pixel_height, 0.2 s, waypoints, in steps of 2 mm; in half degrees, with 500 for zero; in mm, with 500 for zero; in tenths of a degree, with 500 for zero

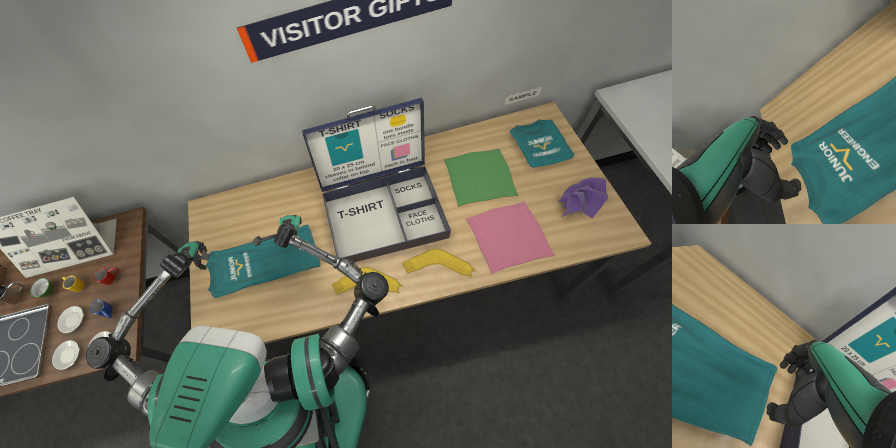R -378 1281 651, 0 100 0, -19 0 98, 56, tips 15 11 124, 21 82 125, 4 82 125, -13 83 121, -28 84 109. L -723 1280 574, 0 100 1, 21 1 -98, 56, tips 15 -11 124, 21 -82 125, 4 -82 125, -13 -83 121, -28 -85 109. Base. Camera 2270, -14 87 47, 99 16 0

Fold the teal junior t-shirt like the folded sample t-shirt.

R290234495500500500501t500500500i500500500m500500500r500500500l500500500 L203258495500500500499t500499500i500501500m500500500r500500500 B499489523
